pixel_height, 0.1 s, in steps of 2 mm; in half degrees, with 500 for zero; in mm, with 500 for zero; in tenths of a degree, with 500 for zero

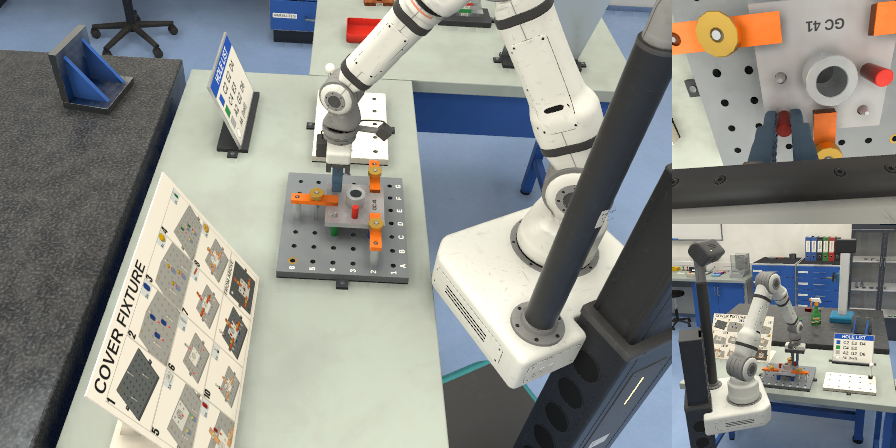R 40 876 1011, 0 100 0, -3 0 -100, 13. Base. Camera 1816, 3 70 71, 100 -4 0

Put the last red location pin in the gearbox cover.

R336182470500500500510 B500500500
